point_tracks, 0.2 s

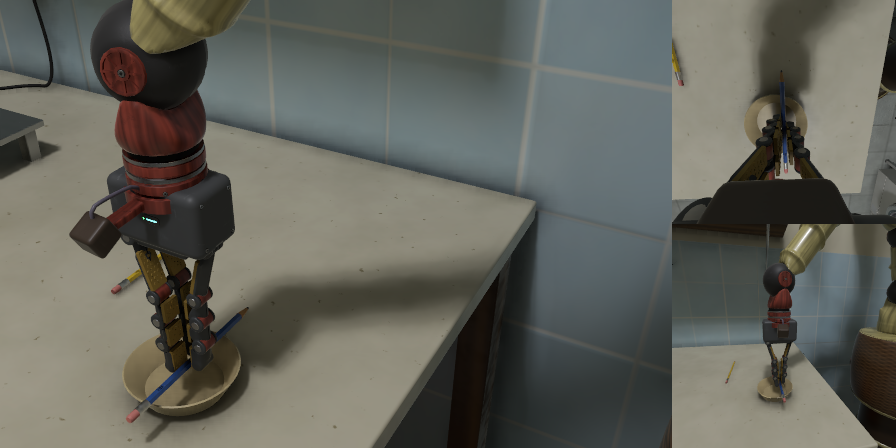R -132 112 698, 1 85 53, 87 25 -42, 6. Camera 515, -1 -85 -53
0: (175.5, 235.2, 0.635)
1: (180.3, 341.0, 0.703)
2: (202.6, 350.0, 0.692)

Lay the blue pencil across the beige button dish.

0: (175.2, 242.9, 0.639)
1: (182.2, 348.1, 0.707)
2: (199.5, 355.2, 0.698)
